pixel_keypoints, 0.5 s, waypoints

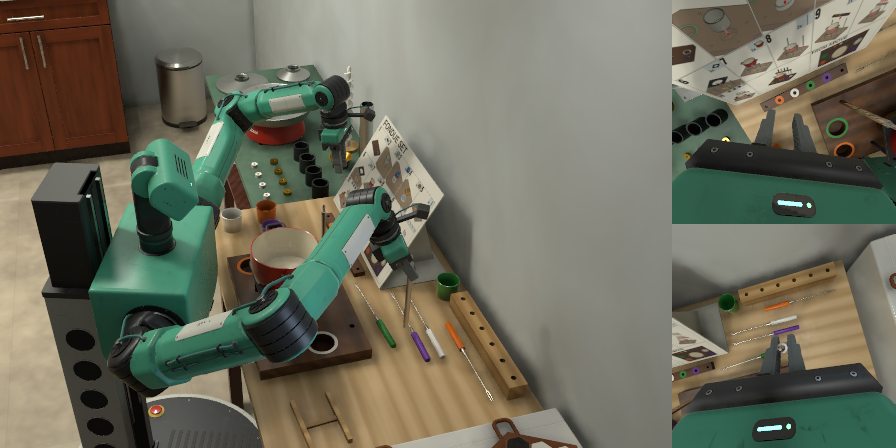R 161 103 1697, 46 67 59, 19 57 -80, 11. L 12 -154 2092, 11 83 54, -30 55 -78, 26. Base. Camera 1309, 2 -81 -58

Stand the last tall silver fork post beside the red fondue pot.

R499502529523550527525559532 L499350500 B500500500
